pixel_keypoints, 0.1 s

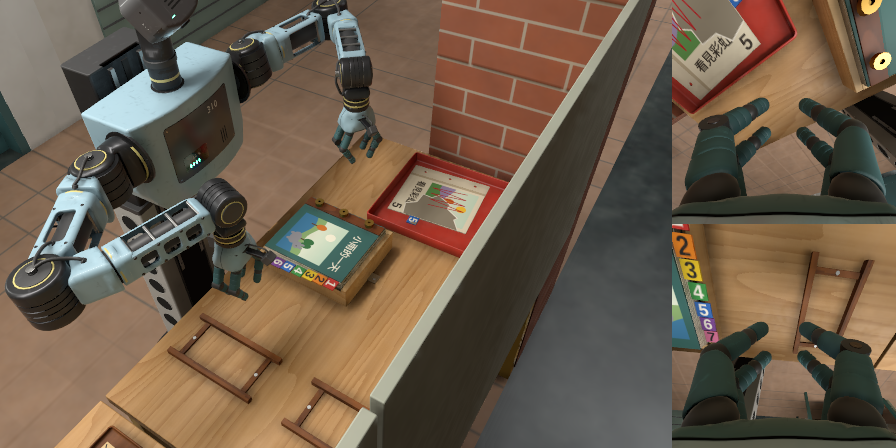R -186 118 1154, 4 70 71, -44 66 -62, 31, tips 19 -24 131, 19 23 131, -19 24 131, -19 -23 131. L 53 -178 1428, 5 70 71, -91 33 -26, 30, tips 19 23 131, 19 -23 131, -19 -23 131, -19 23 131. Base. Camera 1048, -5 -70 -71

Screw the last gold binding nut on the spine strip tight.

done
